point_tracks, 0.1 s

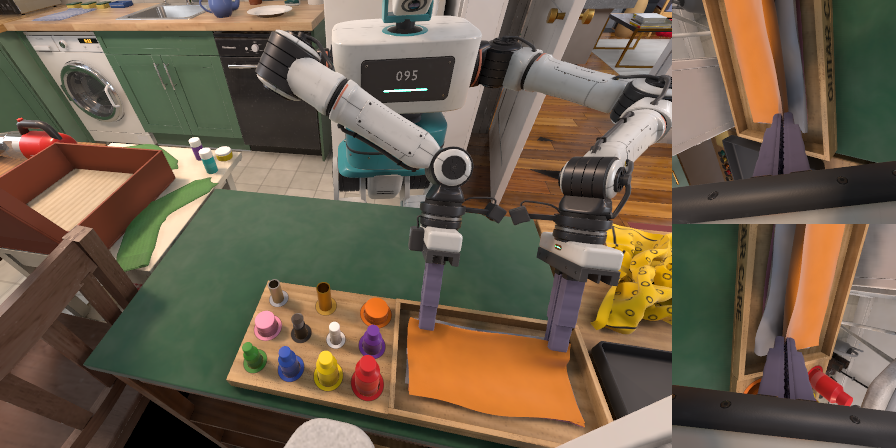R 155 165 531, -8 98 17, -18 16 -97, 2. L 352 187 495, -8 98 16, 18 -15 97, 2. Base. Camera 553, -5 -71 -70
0: (435.0, 251.8, 0.510)
1: (424.9, 316.5, 0.542)
2: (426.3, 322.4, 0.520)
10: (570.5, 267.9, 0.476)
11: (551.7, 336.4, 0.506)
12: (558.9, 343.6, 0.484)
base: (0.000, 0.000, 0.000)

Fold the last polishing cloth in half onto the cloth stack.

0: (434.6, 251.9, 0.516)
1: (424.7, 316.1, 0.547)
2: (425.9, 321.4, 0.527)
10: (568.6, 267.4, 0.481)
11: (550.4, 335.5, 0.511)
12: (556.7, 341.8, 0.491)
